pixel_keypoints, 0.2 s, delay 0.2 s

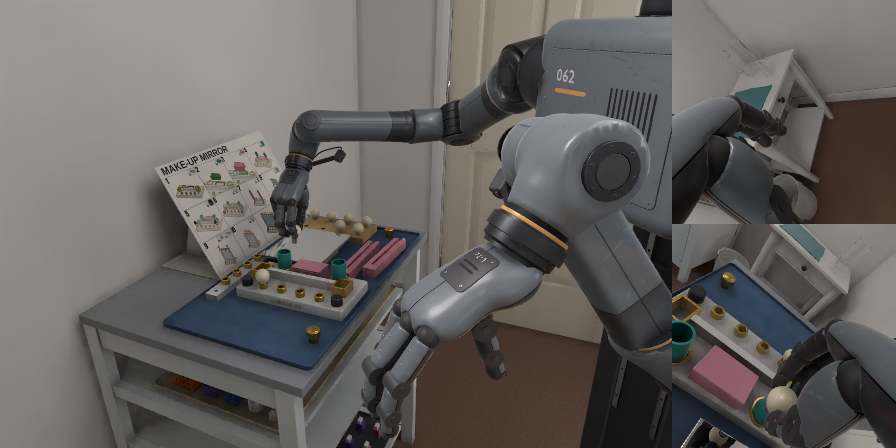R -93 11 1131, 3 92 39, -43 37 -83, 20, tips 16 29 123, 25 66 124, 6 66 124, -14 42 56. L 91 141 443, 4 92 38, 96 -14 24, 96, tips 17 13 122, 29 -106 123, 6 -107 125, -18 -107 121. Camera 1346, -4 -92 -38

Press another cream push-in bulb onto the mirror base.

R440453417446529416445537423t505537483i498480493m500482492r500500500 L605554500656712500539754500
